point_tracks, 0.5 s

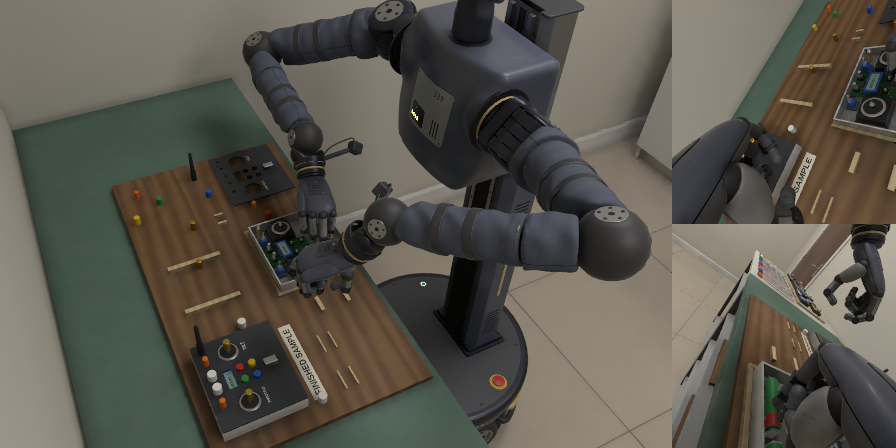R -18 39 1363, 5 91 41, 19 40 -90, 0, tips 21 44 80, 17 47 124, 6 44 74, -10 40 66, -23 38 59. L -25 114 1148, -1 72 69, 98 13 -12, 15, tips 17 -25 106, 17 -68 108, 6 -44 74, -10 -40 66, -21 -39 60. Base. Camera 1018, 1 -72 -69
0: (322.5, 187.6, 1.313)
1: (325.3, 239.9, 1.372)
2: (327.0, 244.0, 1.354)
3: (0.021, 0.044, 0.080)
4: (0.017, 0.047, 0.124)
5: (0.006, 0.044, 0.074)
6: (-0.010, 0.040, 0.066)
7: (-0.023, 0.038, 0.059)
10: (320.3, 239.8, 1.065)
11: (330.7, 290.2, 1.146)
12: (310.7, 287.3, 1.150)
13: (0.017, -0.025, 0.106)
14: (0.017, -0.068, 0.108)
15: (0.006, -0.044, 0.074)
16: (-0.010, -0.040, 0.066)
17: (-0.021, -0.039, 0.060)
base: (0.000, 0.000, 0.000)

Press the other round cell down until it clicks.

0: (321.4, 194.1, 1.325)
1: (324.3, 244.9, 1.387)
2: (326.0, 249.2, 1.369)
3: (0.021, 0.045, 0.080)
4: (0.016, 0.050, 0.125)
10: (319.1, 241.0, 1.065)
11: (329.7, 291.2, 1.146)
12: (309.7, 288.3, 1.150)
14: (0.017, -0.067, 0.108)
